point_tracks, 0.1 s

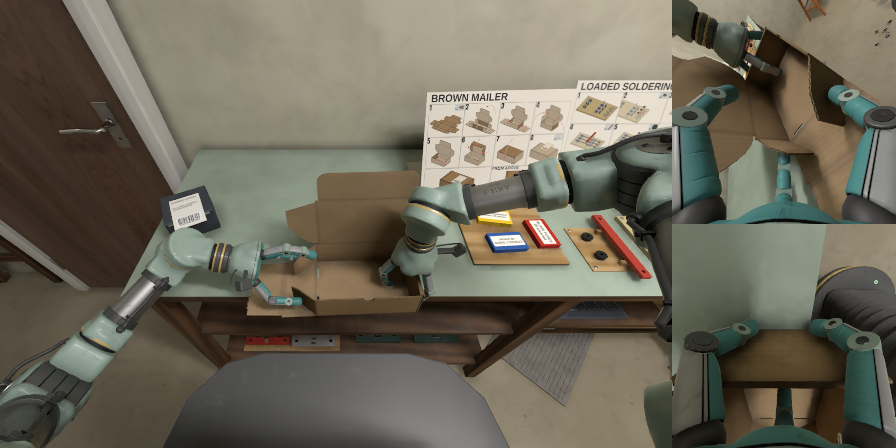R 166 133 672, 3 65 76, -47 68 -57, 64, tips 0 -40 147, 35 20 146, -33 20 146. L -76 103 624, 93 21 29, -15 96 -22, 110, tips 0 63 146, 55 -32 147, -55 -32 147. Base. Head 0 49. Camera 1461, 0 -66 -75
0: (415.1, 249.8, 0.581)
1: (411.2, 265.9, 0.696)
2: (399.6, 294.0, 0.648)
3: (0.000, -0.040, 0.147)
4: (0.035, 0.020, 0.146)
5: (-0.033, 0.020, 0.146)
10: (243.7, 260.8, 0.589)
11: (294.7, 300.7, 0.610)
12: (305.0, 241.0, 0.639)
13: (0.000, 0.063, 0.146)
14: (0.055, -0.032, 0.147)
15: (-0.055, -0.032, 0.147)
base: (0.000, 0.000, 0.000)
head: (0.001, 0.848)

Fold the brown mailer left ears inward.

0: (413.3, 252.4, 0.587)
1: (411.6, 266.6, 0.703)
2: (398.7, 297.8, 0.651)
4: (0.034, 0.021, 0.146)
5: (-0.048, 0.023, 0.149)
10: (246.0, 260.4, 0.590)
11: (296.6, 299.1, 0.613)
12: (306.9, 242.8, 0.641)
13: (0.000, 0.061, 0.147)
14: (0.051, -0.029, 0.146)
15: (-0.052, -0.030, 0.147)
